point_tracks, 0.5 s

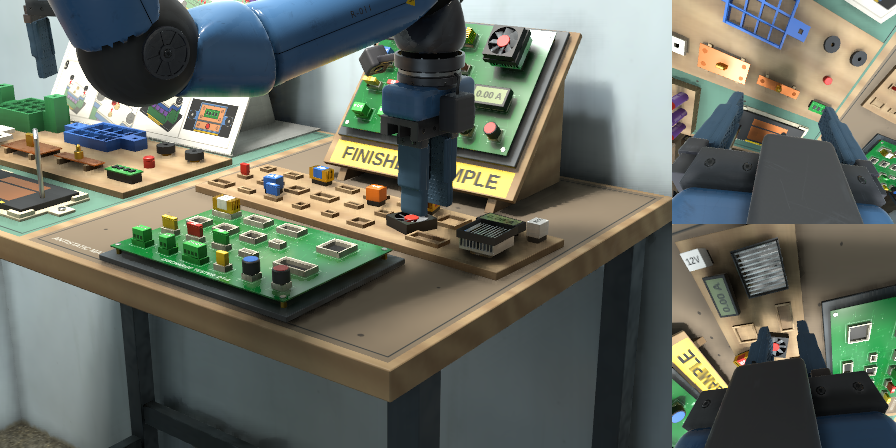R 94 -27 1109, 1 94 33, -67 25 -70, 32. L -332 -200 1382, 7 92 39, 90 11 -43, 94. Base. Camera 1217, -2 -94 -33
0: (428.1, 82.6, 1.069)
1: (441.1, 190.8, 1.128)
2: (410.4, 202.7, 1.091)
10: (61.7, -25.6, 1.335)
11: (113.3, 70.3, 1.357)
12: (43.3, 65.8, 1.406)
base: (0.000, 0.000, 0.000)

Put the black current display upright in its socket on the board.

0: (504.1, 79.6, 1.084)
1: (514.1, 186.8, 1.141)
2: (485.0, 198.2, 1.106)
10: (61.8, -25.6, 1.335)
11: (113.4, 70.4, 1.357)
12: (43.3, 65.8, 1.406)
